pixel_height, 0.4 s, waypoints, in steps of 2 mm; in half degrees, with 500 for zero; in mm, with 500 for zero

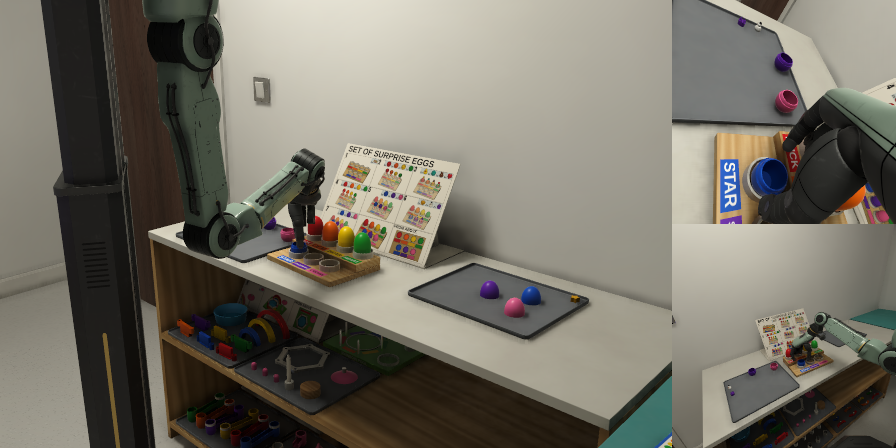R -107 637 1838, 0 100 0, -12 0 99, 40, tips 19 16 148, 19 96 150, 8 53 82, -13 50 72. Camera 1468, 0 31 95, 100 1 0

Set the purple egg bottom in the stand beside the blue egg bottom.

R282217423500500500502t500499500i500501500m500500507r500498507
